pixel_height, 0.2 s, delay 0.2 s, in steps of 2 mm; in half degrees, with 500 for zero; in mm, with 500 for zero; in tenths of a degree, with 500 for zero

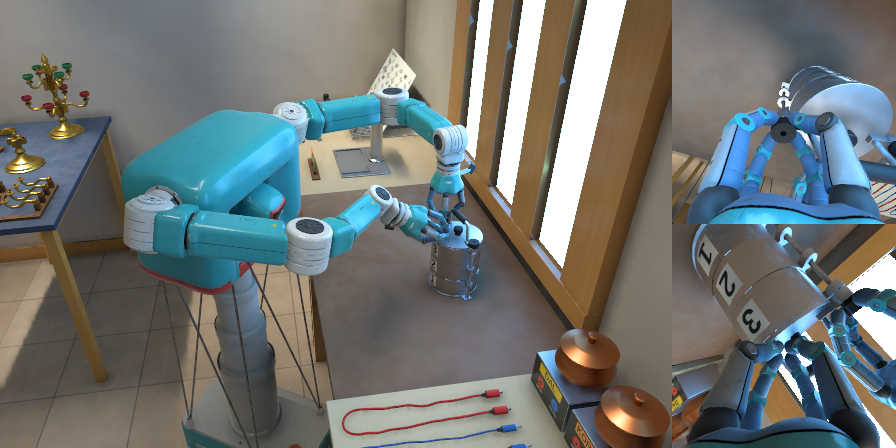R 251 804 1201, 83 53 16, 52 -85 12, 6, tips 0 -10 123, 10 0 123, 0 10 123, -10 0 124. L 271 798 1292, 1 100 0, 98 -1 -20, 22, tips 0 17 123, 18 0 124, 0 -19 124, -18 0 124. Base. Camera 1761, -1 54 84, 100 3 0

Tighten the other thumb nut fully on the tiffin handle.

R442235475500500500514t500486505i500500500m500500500r500500500 L444212481500481500482t500474481i463500468m500539468r538500469 B500500500
